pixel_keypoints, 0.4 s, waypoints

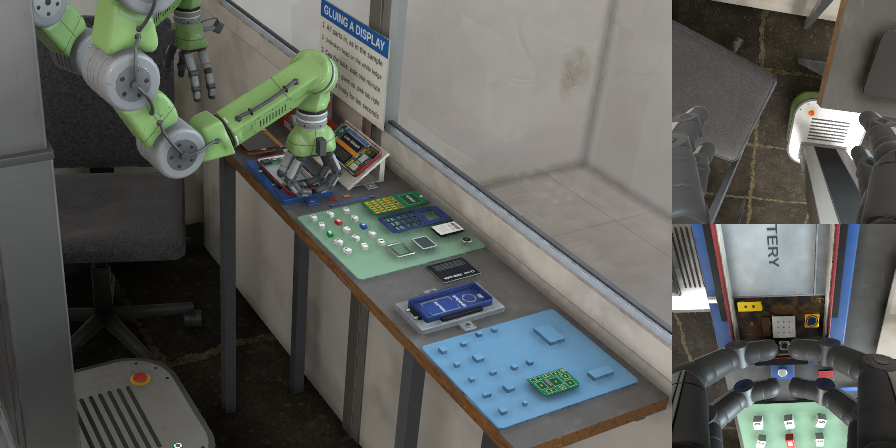R -54 -64 2020, -4 87 49, 89 -19 42, 7, tips 18 -12 131, 18 11 131, -18 11 130, -18 -12 130. L -336 -320 2317, -5 87 49, 57 43 -70, 126, tips 18 74 147, 18 -74 147, -18 -74 147, -18 74 147. Base. Camera 961, 5 -87 -49

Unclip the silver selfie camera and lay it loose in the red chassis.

R474371500465455500479450501t500500500i500500500m500500500r500500500 L352215500 B500500500
